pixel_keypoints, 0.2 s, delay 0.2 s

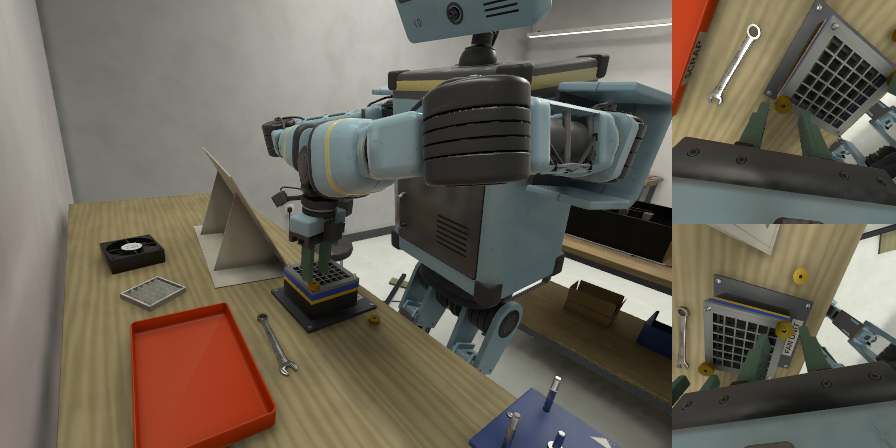R -17 44 803, -9 94 34, 44 -27 86, 37. L -40 92 665, -8 94 34, 59 -23 77, 37. Base. Camera 432, 8 -94 -34

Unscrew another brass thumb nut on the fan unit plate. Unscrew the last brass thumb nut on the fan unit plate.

R496453500486532500497521500 L481482501487562500467576501 B500500500
